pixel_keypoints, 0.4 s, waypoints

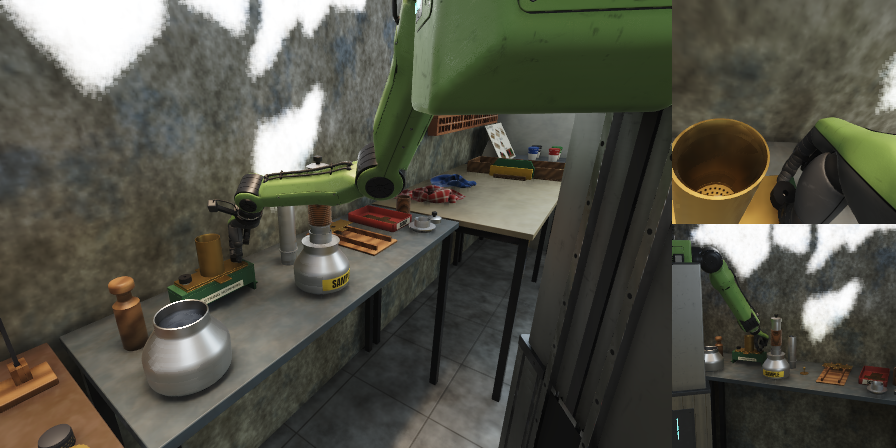R -263 82 900, -17 95 28, -34 -32 88, 7, tips 4 32 122, 17 62 124, 7 45 63, -10 42 56. Base. Camera 480, -2 -94 -34

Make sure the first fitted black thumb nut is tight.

R413483509400548506401544499t521535484i505468484m500499500r500501500 B500500500
